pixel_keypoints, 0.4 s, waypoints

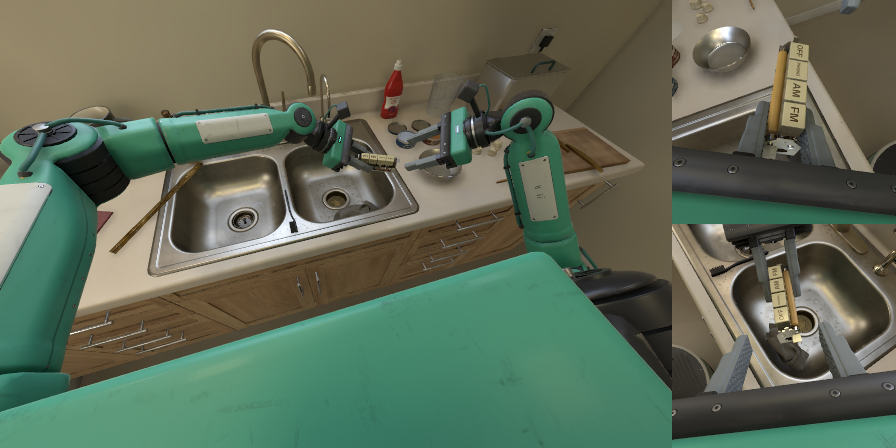R 182 -170 536, -72 10 69, 17 -94 31, 66. L 86 -167 602, 84 28 47, -15 94 -30, 29. Camera 1506, 0 -55 -83

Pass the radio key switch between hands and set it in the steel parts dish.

R589386628543429611546389605 L493375501530411508531402494
